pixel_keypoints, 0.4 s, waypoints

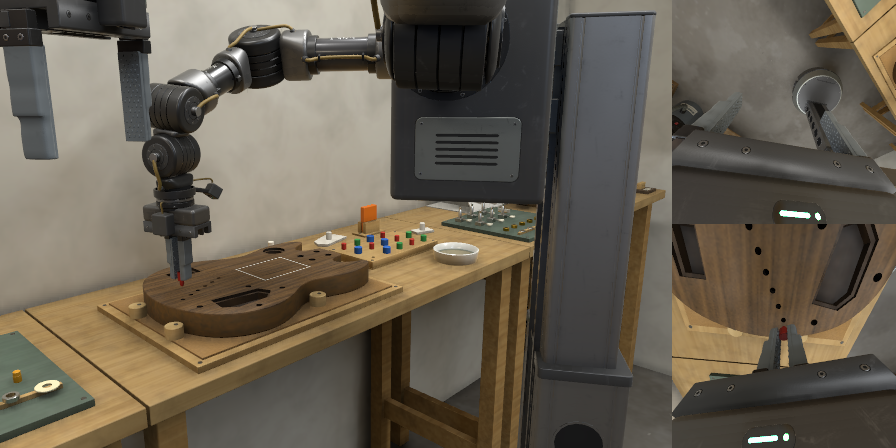R -274 85 1040, 1 97 24, 90 10 -42, 11. L -187 -70 456, 1 97 24, 23 -24 94, 110. Base. Camera 443, -1 -97 -24

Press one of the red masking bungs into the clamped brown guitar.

R341487505342584503351587508 L242128500 B500500500
